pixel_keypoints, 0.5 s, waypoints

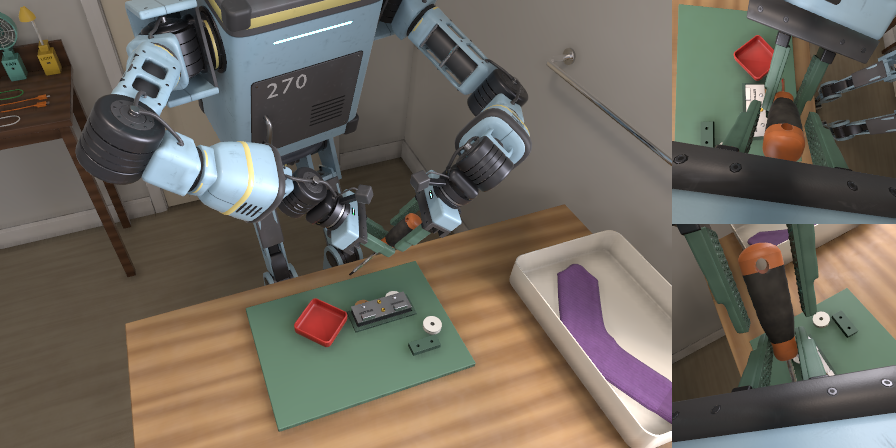R 98 38 1016, 77 45 46, 1 71 -70, 26. L 122 16 995, -60 56 57, -8 -75 65, 50. Base. Camera 942, -1 -70 -72

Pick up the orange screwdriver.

R502486499548522490549533508 L607458503560505490563523516 B500500500
